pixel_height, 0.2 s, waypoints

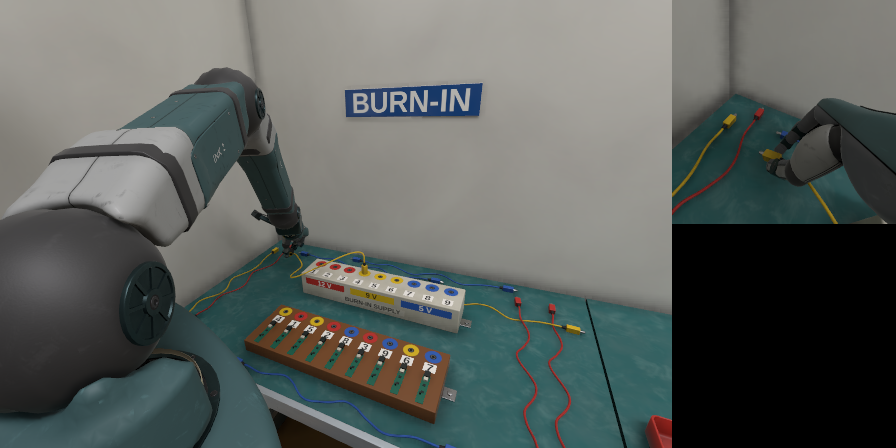R -166 462 886, -35 91 22, 52 0 85, 2, tips 15 34 124, 16 57 125, 6 44 65. Base. Camera 508, -2 39 92, 100 6 0

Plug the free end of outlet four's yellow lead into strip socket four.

R289250050500497498498t502508498i502492497m500500500 B500500500
